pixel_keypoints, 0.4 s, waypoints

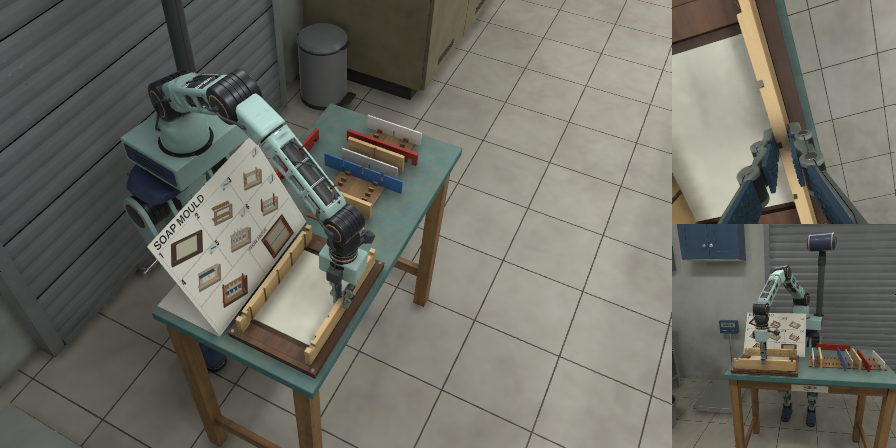R 15 179 1588, 0 64 77, 88 37 -30, 13. Base. Camera 1395, -1 -65 -76

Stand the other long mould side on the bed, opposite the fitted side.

R506569504501610503508614505 B500500500
